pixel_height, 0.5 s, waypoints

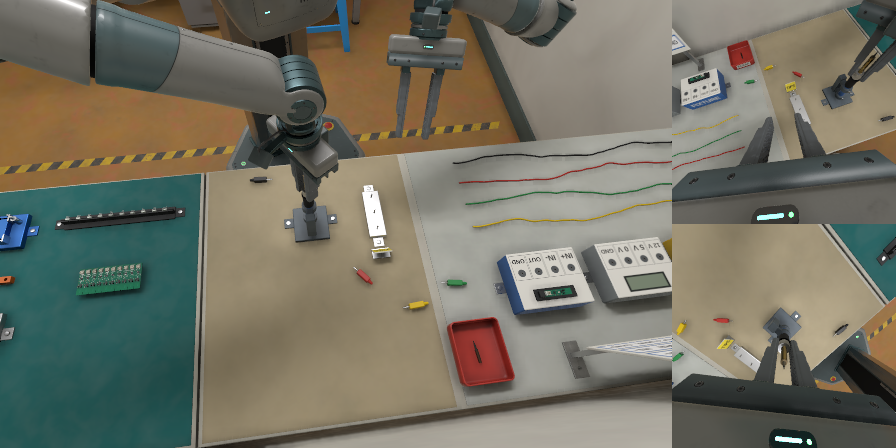R -48 628 373, 0 100 0, -66 0 75, 20. L 159 569 472, -4 82 -57, -100 0 7, 40. Base. Camera 777, 1 90 43, 100 -1 0

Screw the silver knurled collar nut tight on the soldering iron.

R307189147500420500515 L411130208 B500500500
